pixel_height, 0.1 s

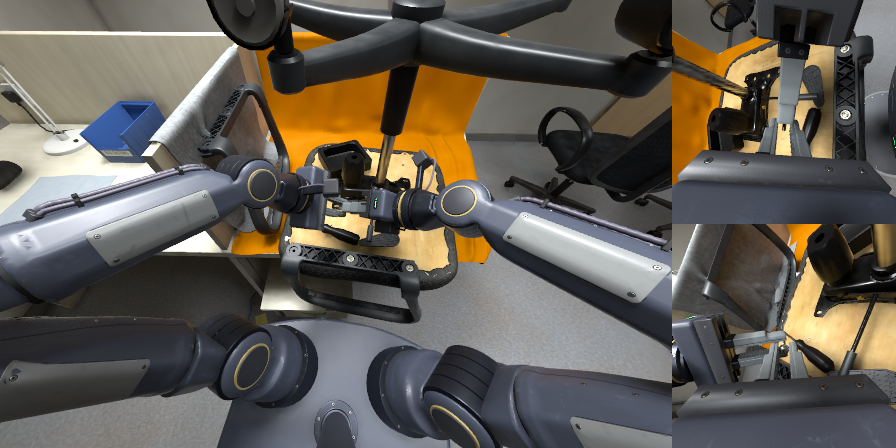R 33 370 304, -67 56 48, 73 62 30, 14. L 9 380 315, 59 71 38, -12 54 -83, 16. Base. Head 9 54. Camera 574, 0 81 58, 100 0 0

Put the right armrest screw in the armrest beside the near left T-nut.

R351208204500500500486 L336206202 B500500500 E500500
